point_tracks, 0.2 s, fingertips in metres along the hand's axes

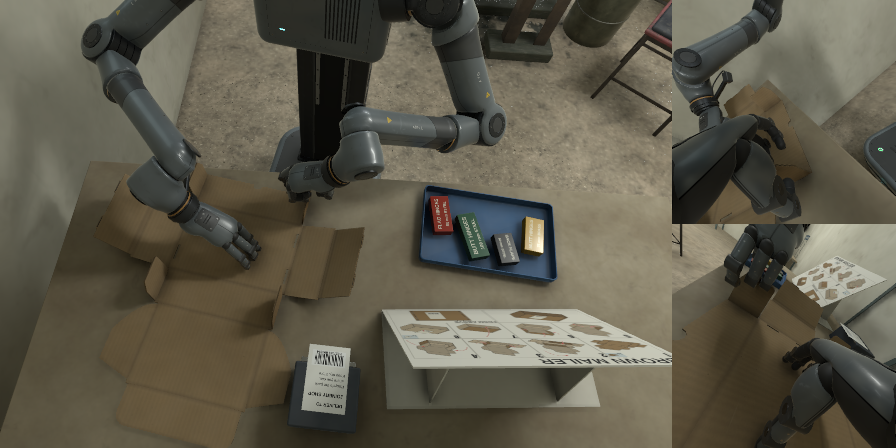R -230 38 973, -1 45 89, 91 37 -18, 96, tips 17 -15 121, 29 107 123, 6 107 125, -18 107 121. L -65 -68 990, -6 43 90, 99 14 0, 26, tips 17 -17 108, 27 -75 109, 6 -44 75, -13 -40 67. Base. Camera 921, 5 -43 -90
0: (216.4, 214.9, 0.866)
1: (206.1, 230.6, 0.983)
2: (252.6, 250.6, 0.963)
3 thumb: (0.017, -0.015, 0.121)
4 index: (0.029, 0.107, 0.123)
5 middle: (0.006, 0.107, 0.125)
6 ring: (-0.018, 0.107, 0.121)
10: (305.7, 162.8, 0.882)
11: (315.7, 193.9, 0.990)
12: (295.3, 191.0, 0.990)
13 thumb: (0.017, -0.017, 0.108)
14 index: (0.027, -0.075, 0.109)
15 middle: (0.006, -0.044, 0.075)
16 ring: (-0.013, -0.040, 0.067)
base: (0.000, 0.000, 0.000)

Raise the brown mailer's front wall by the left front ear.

0: (216.7, 217.8, 0.876)
1: (206.6, 232.6, 0.994)
2: (252.6, 252.4, 0.974)
3 thumb: (0.017, -0.013, 0.122)
4 index: (0.029, 0.106, 0.123)
10: (305.5, 163.6, 0.882)
11: (314.3, 194.5, 0.991)
12: (296.2, 191.9, 0.991)
13 thumb: (0.017, -0.021, 0.108)
14 index: (0.027, -0.071, 0.109)
15 middle: (0.006, -0.044, 0.076)
base: (0.000, 0.000, 0.001)
